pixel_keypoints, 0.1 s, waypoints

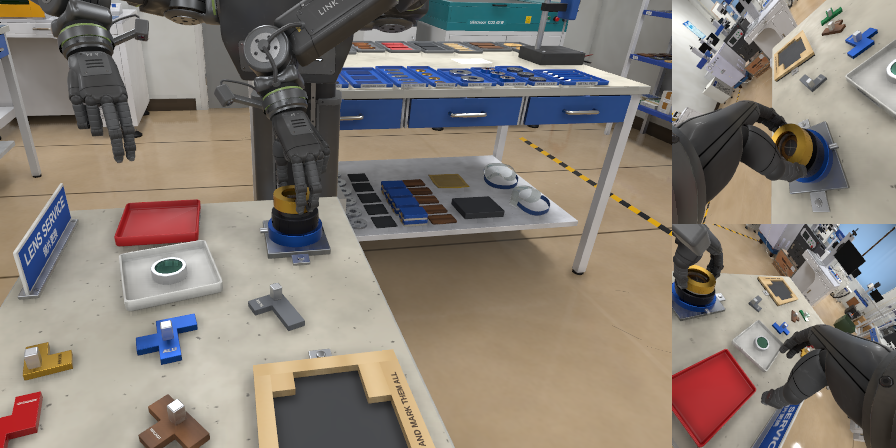R -287 -106 673, -3 88 47, 49 42 -76, 58, tips 13 4 105, 20 74 106, 5 75 105, -8 34 55, -18 33 50. L -59 -40 726, -3 88 47, -51 -42 75, 52, tips 14 -7 105, 20 -71 106, 5 -71 105, -9 -36 47, -18 -35 43. Base. Camera 381, 3 -88 -47

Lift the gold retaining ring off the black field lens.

R268239500280366502289395497t500500500i500500500m500500500r500500500l500500500 L458329497449441490467463505t501475496i499513499m500512498r500500500l501501500 B500500500
